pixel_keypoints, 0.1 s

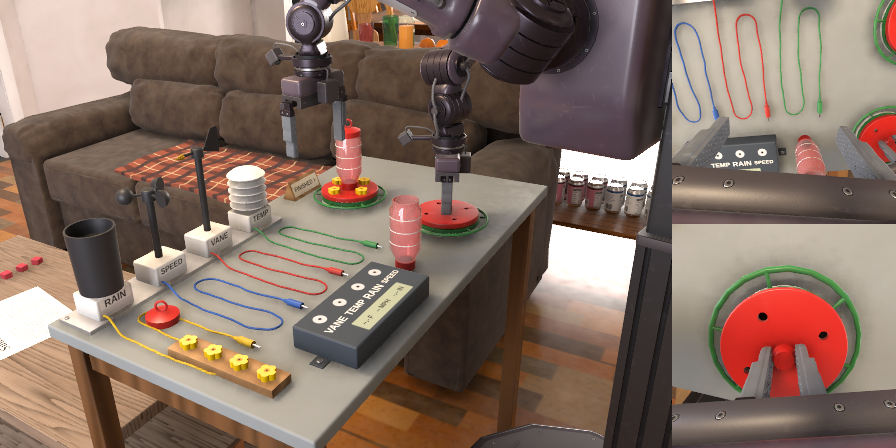R 229 -38 1343, 4 91 41, 17 -41 89, 23. L -35 -148 1162, 4 91 41, 68 -33 66, 110. Base. Camera 577, -4 -91 -41

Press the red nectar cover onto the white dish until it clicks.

R610390501609475508608470493 L476276500504363500454390500 B500500500
